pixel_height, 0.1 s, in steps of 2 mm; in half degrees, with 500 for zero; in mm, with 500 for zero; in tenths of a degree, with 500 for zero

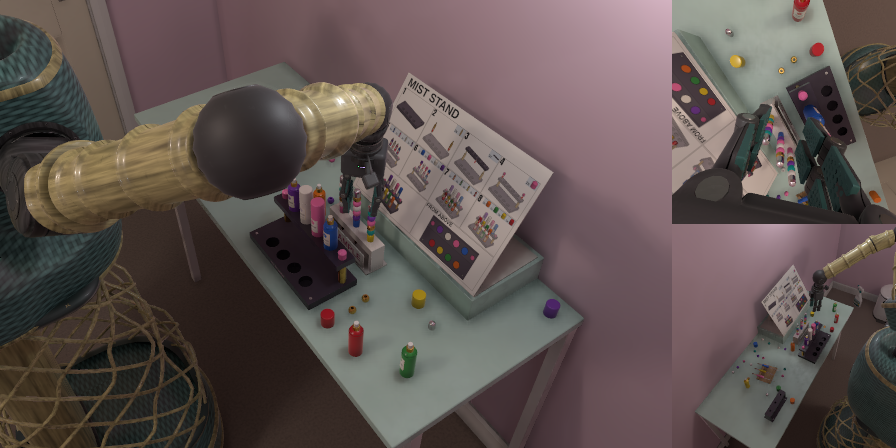R 50 873 934, -1 100 7, -99 -2 17, 41. Base. Camera 1901, 0 71 70, 100 0 0

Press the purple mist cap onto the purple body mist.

R385210513503518499500 B500500500
